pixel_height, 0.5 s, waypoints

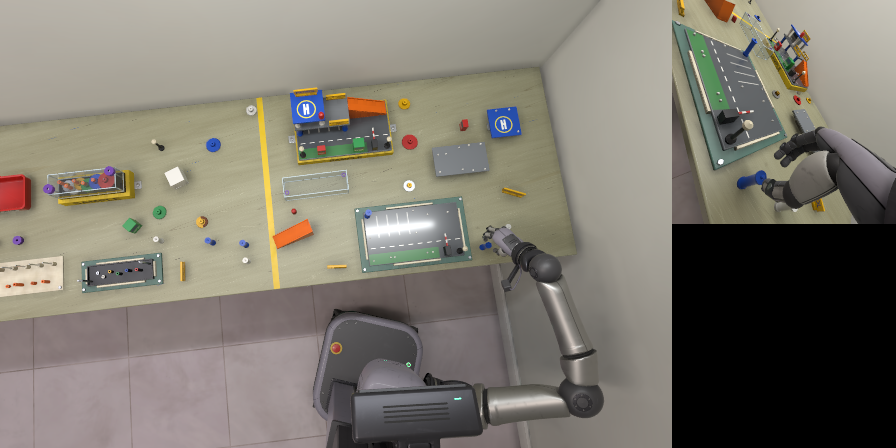R 424 1225 144, 0 100 0, -49 0 87, 26, tips 13 20 104, 20 59 105, 5 59 105, -8 34 55. Base. Camera 1319, 0 99 16, 100 0 0

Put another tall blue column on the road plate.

R491244083500500500505t500497500i500503500m500502500r500500501 B500500500
